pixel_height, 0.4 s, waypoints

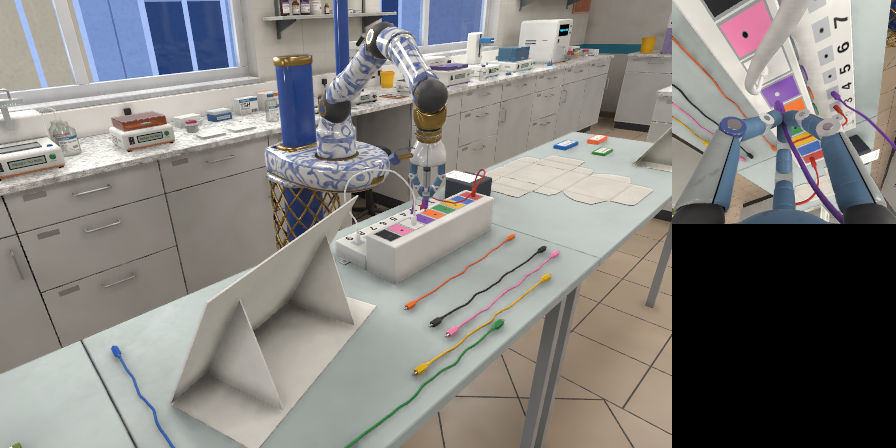R 215 411 1047, 4 99 17, 22 -17 96, 3, tips 0 -11 146, 8 4 146, -7 4 147. Base. Camera 593, -2 42 91, 100 4 0

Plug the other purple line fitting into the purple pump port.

R425192179501500500497t500503499i498498499m502497499 B500500500
